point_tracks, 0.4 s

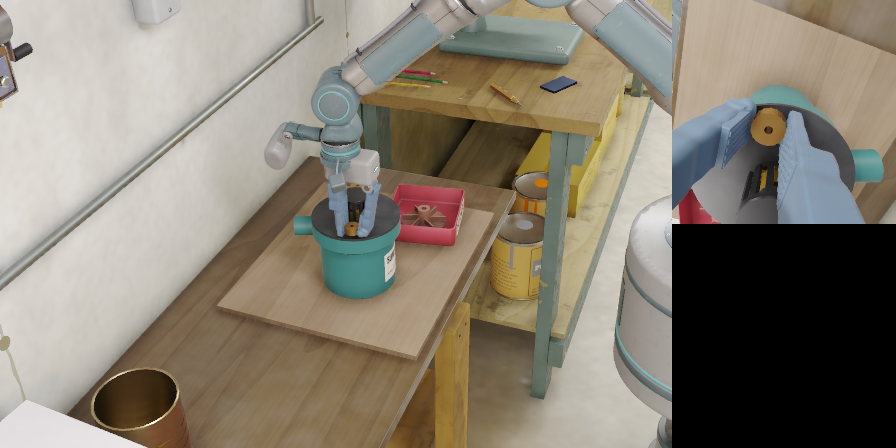R 17 4 1526, 6 83 55, -92 -17 35, 24. Base. Camera 1017, -6 -83 -55
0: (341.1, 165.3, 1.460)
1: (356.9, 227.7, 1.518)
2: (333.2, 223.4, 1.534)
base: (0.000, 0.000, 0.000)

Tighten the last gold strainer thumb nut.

0: (344.9, 163.7, 1.464)
1: (351.1, 226.8, 1.522)
2: (347.9, 220.9, 1.538)
